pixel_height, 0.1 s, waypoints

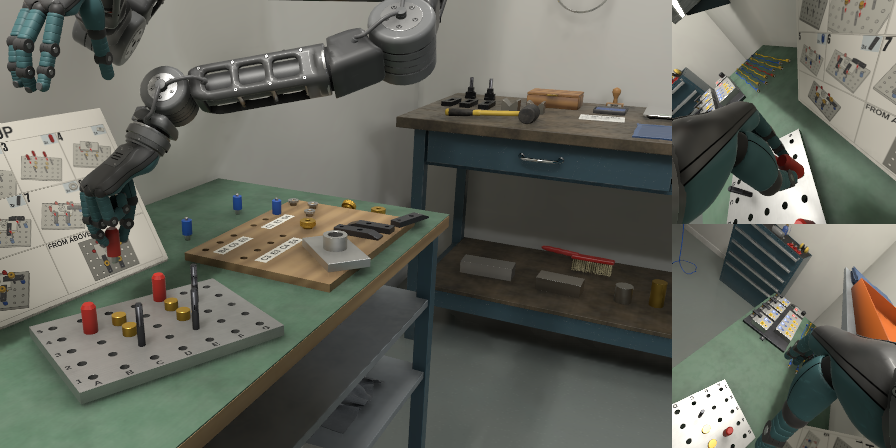R -317 101 850, 0 100 0, -38 0 -93, 96, tips 15 -12 123, 21 106 124, 4 106 125, -13 107 122. L -324 346 952, 0 100 -1, 68 1 73, 6, tips 15 -32 124, 15 -61 125, 7 -45 62, -10 -43 56. Base. Camera 471, 0 32 95, 100 -1 0

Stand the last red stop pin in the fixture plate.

R074075370 L102270087500504500494t501486495i502514495m500500500r500500500 B500500500
